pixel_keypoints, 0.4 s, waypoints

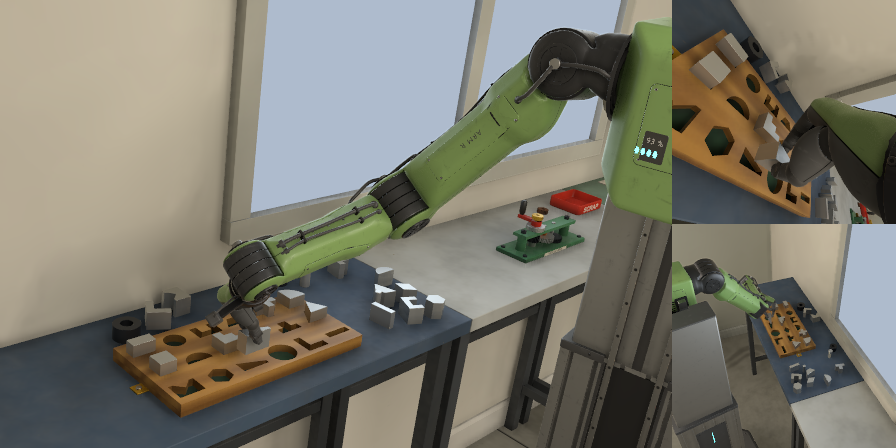R -139 178 1401, 26 75 61, -56 -40 72, 4, tips 15 32 124, 16 58 126, 7 45 63, -10 43 55. Camera 786, 12 -92 -37

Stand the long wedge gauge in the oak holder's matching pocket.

R390600511418681510412672508t502519493i503482493m500500501r500500500
